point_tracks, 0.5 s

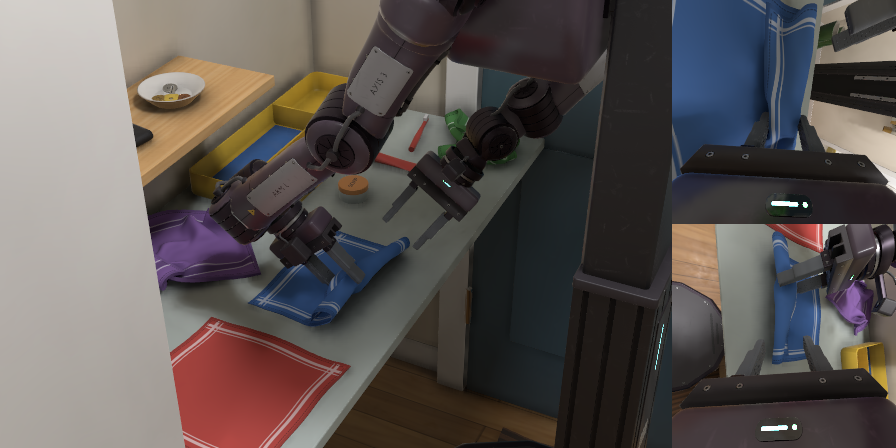R 112 7 1636, -63 71 32, -74 -67 3, 55. L 17 89 1597, 68 70 22, 62 -38 -69, 40. Base. Camera 995, -3 -83 -55
0: (453.4, 173.7, 1.597)
1: (421.2, 242.9, 1.634)
2: (386.9, 212.0, 1.637)
10: (293.4, 225.9, 1.571)
11: (357.6, 272.5, 1.576)
12: (333.7, 285.5, 1.618)
base: (0.000, 0.000, 0.000)

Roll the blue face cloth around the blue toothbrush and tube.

0: (455.6, 180.9, 1.587)
1: (419.7, 248.4, 1.627)
2: (386.6, 216.0, 1.626)
10: (291.7, 227.8, 1.574)
11: (358.2, 271.1, 1.575)
12: (336.6, 286.1, 1.615)
